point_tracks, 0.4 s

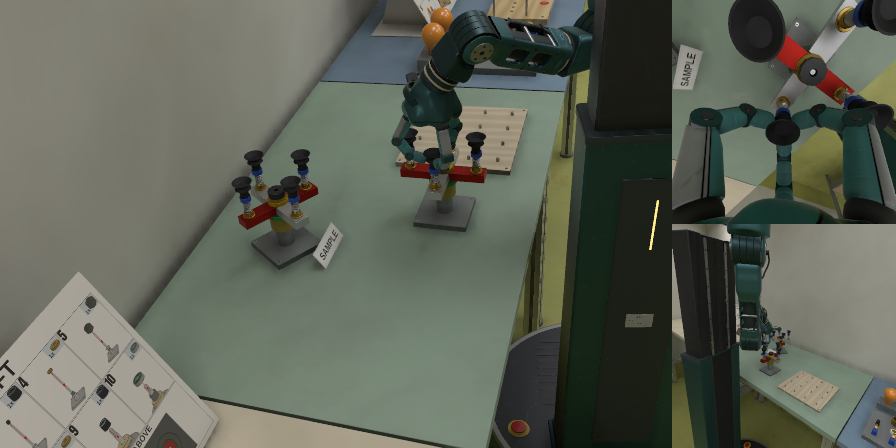R 172 -106 1336, 12 80 59, 96 5 -27, 21, tips 0 -21 136, 16 9 136, -15 9 136. Base. Camera 877, -12 -80 -59
0: (430.6, 100.5, 1.266)
1: (422.0, 161.7, 1.342)
2: (445.7, 162.5, 1.331)
3: (0.000, -0.021, 0.136)
4: (0.016, 0.009, 0.136)
5: (-0.015, 0.009, 0.136)
base: (0.000, 0.000, 0.000)

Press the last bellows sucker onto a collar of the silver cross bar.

0: (430.6, 100.3, 1.266)
1: (420.4, 161.1, 1.343)
2: (447.2, 162.6, 1.329)
3: (0.000, -0.023, 0.135)
4: (0.019, 0.011, 0.135)
5: (-0.017, 0.010, 0.135)
